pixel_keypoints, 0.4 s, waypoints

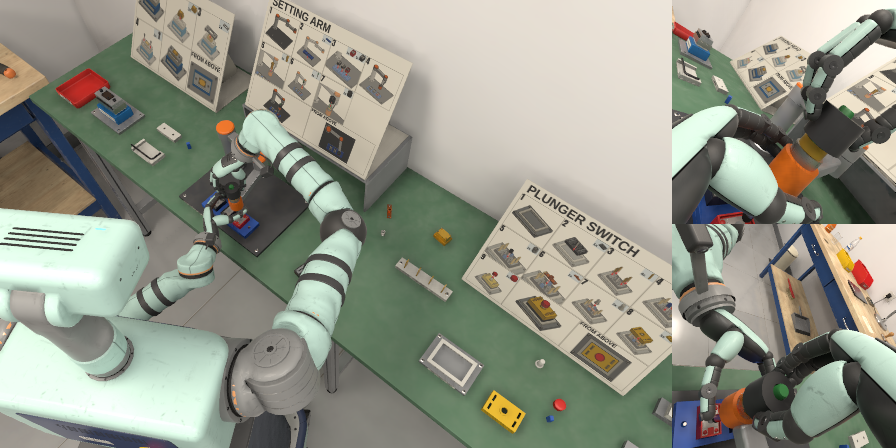R -249 -85 1145, 0 53 85, -99 13 -8, 27, tips 13 17 104, 21 58 106, 5 56 105. L -248 -54 1193, 75 -51 42, 65 64 -41, 52, tips 12 -7 105, 20 -72 105, 5 -72 105. Base. Camera 1089, 0 -53 -85

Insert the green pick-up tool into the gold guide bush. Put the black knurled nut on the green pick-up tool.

R385398501401445501388447501t504532489i497482494m499487494 L358503500407478502393455498t500495500i500504500m500505500 B500500500
